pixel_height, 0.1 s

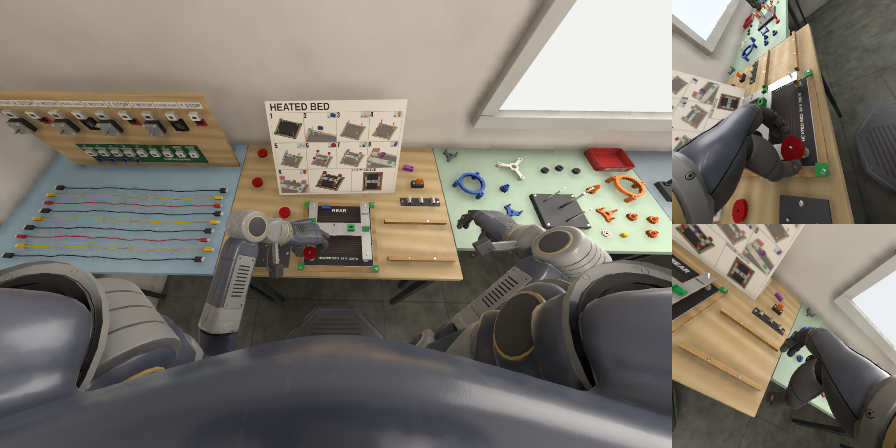R 340 531 227, 0 100 0, 0 0 100, 67, tips 15 5 124, 24 87 125, 6 88 125, -10 40 66, -21 40 59. L -72 623 234, 0 100 0, -94 0 -34, 46, tips 19 -15 125, 24 -76 125, 6 -76 125, -10 -41 65, -22 -39 60. Base. Head 0 63. Camera 685, 0 89 45, 100 0 0

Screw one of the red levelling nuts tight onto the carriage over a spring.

R467238153500500500499t500500500i500500500m500500500r500500500l500500500 L314243061500500500486t499491499i500501500m500501500r500500500l500500499 B500500500 E500500
